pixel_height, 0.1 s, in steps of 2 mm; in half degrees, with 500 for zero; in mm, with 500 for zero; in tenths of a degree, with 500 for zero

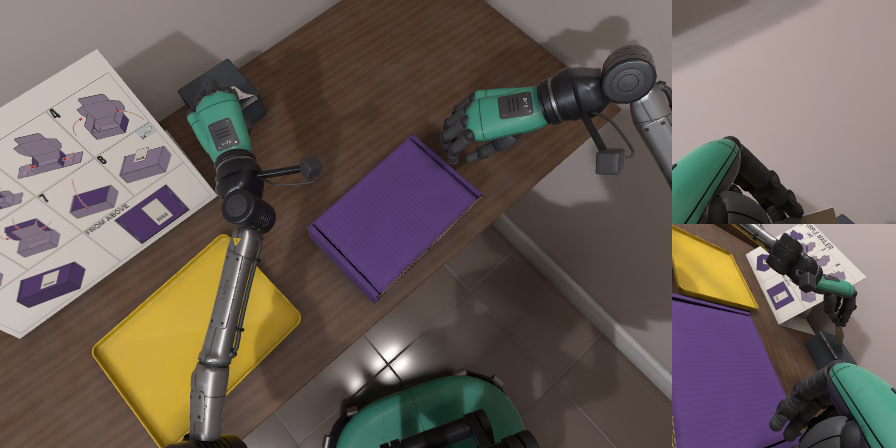R 182 550 288, -18 98 1, -98 -18 2, 13, tips 15 33 124, 21 61 125, 4 61 126, -13 61 122, -28 63 110. L -191 533 386, -21 63 75, 28 77 -57, 0, tips 15 -39 124, 22 -49 125, 4 -51 124, -12 -48 121, -27 -49 109. Base. Camera 1449, -3 95 31, 100 3 0

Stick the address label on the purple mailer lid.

R463155449500500500501t500500500i500500500m500500499l500500500 L230097462500499500500t502485494i499510496m500504498r500499500l500500500 B500500500
